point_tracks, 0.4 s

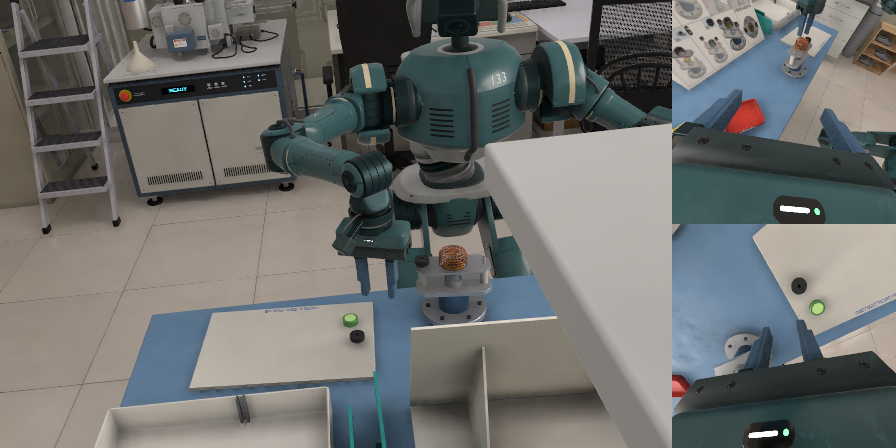R 71 106 1089, 12 87 48, -94 -6 34, 35. L 517 -99 1134, -76 65 -6, -39 -38 84, 110. Camera 719, -10 -87 -48
0: (371.4, 224.4, 1.031)
1: (394.1, 288.7, 1.080)
2: (362.2, 285.5, 1.098)
10: (685.0, 120.8, 1.141)
11: (606.8, 154.7, 1.189)
12: (665.0, 177.7, 1.080)

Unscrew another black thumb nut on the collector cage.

0: (398.3, 188.1, 1.031)
1: (411.5, 260.1, 1.068)
2: (395.1, 245.4, 1.113)
10: (684.8, 120.6, 1.141)
11: (606.6, 154.5, 1.189)
12: (664.9, 177.4, 1.080)
